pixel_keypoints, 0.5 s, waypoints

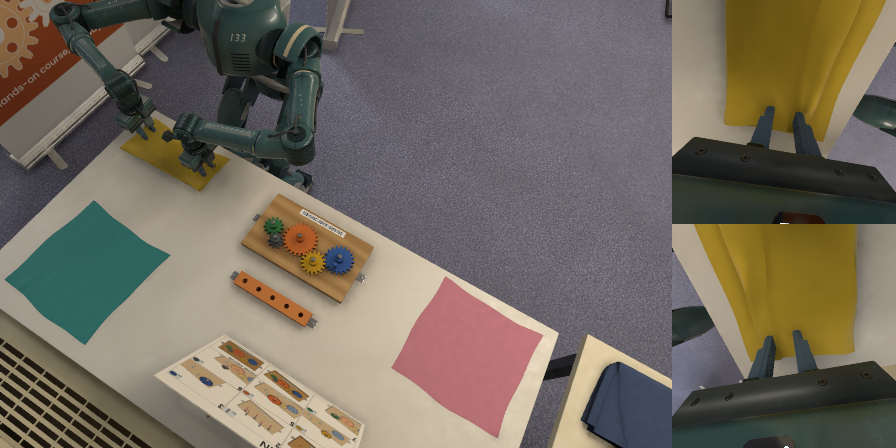R -599 -292 1364, -4 40 92, -51 78 -36, 26. L -399 -171 1319, -4 39 92, 50 -79 36, 27. Base. Camera 1955, 6 -43 -90

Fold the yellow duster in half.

R298325504320351505308370502 L363381505379402507366425502 B500501500
